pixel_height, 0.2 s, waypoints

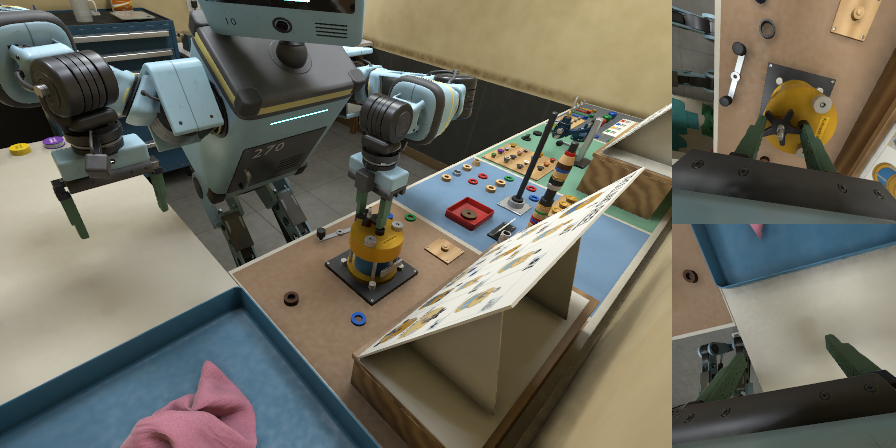R -320 367 474, 0 100 0, -75 0 -66, 110. L 100 437 609, 0 100 0, 66 0 -75, 48. Base. Camera 577, 4 61 79, 100 -6 0

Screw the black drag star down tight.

R123215211 L370214140500515500490 B500500500
